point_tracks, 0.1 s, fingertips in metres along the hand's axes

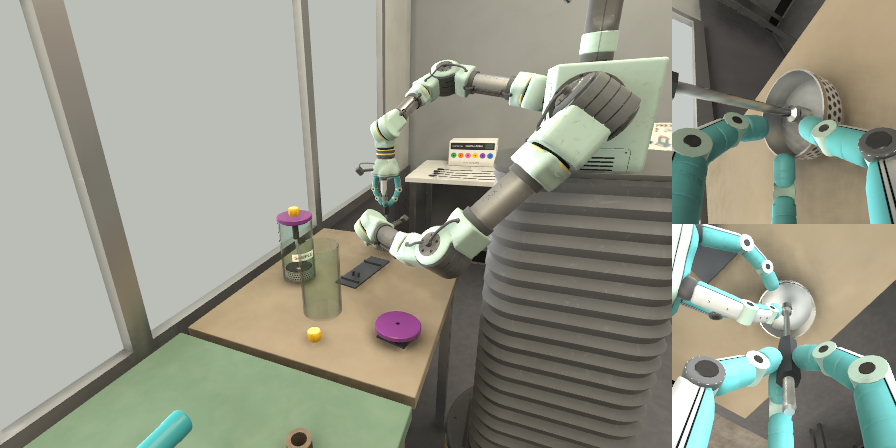R 167 -73 1225, 5 94 34, 27 -34 90, 11, tips 0 -11 145, 13 9 145, -13 4 146. L 158 45 1235, 25 16 95, 79 53 -30, 27, tips 0 21 146, 19 -10 146, -19 -11 147. Base. Camera 520, -5 -94 -34
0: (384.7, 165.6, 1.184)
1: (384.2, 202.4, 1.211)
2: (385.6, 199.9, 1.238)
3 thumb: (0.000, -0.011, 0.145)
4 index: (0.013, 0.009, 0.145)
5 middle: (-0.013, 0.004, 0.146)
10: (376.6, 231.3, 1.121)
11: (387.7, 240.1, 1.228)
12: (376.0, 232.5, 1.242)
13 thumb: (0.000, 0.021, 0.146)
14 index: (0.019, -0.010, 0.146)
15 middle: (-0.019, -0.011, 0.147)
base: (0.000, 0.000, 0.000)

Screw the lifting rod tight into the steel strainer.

0: (384.6, 165.5, 1.184)
1: (384.0, 201.8, 1.216)
2: (384.9, 200.1, 1.234)
3 thumb: (0.000, -0.004, 0.142)
4 index: (0.001, 0.002, 0.139)
5 middle: (0.000, 0.000, 0.140)
10: (377.0, 233.3, 1.121)
11: (389.1, 243.0, 1.227)
12: (375.4, 234.2, 1.244)
13 thumb: (0.000, 0.028, 0.147)
14 index: (0.019, -0.011, 0.146)
15 middle: (-0.025, -0.010, 0.148)
